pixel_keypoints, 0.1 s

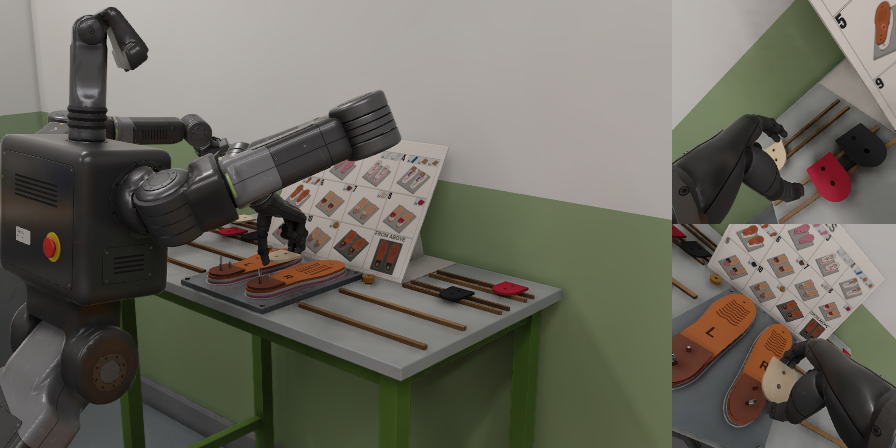R -112 60 1673, 1 96 26, 69 -20 69, 60, tips 15 10 124, 23 84 126, 6 84 126, -10 42 56, -22 42 50. L -256 -56 2165, 0 97 25, -76 17 -62, 74, tips 15 -2 124, 24 -91 126, 6 -92 126, -10 -40 66, -21 -39 60. Base. Camera 582, -1 -97 -26

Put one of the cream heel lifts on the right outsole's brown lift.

R426461499416554502440543496t501514499i499492500m500492499r500500500l500500500 L400396523386467523417458524t500500500i500500500m500500500r500500500l500500500 B500500500
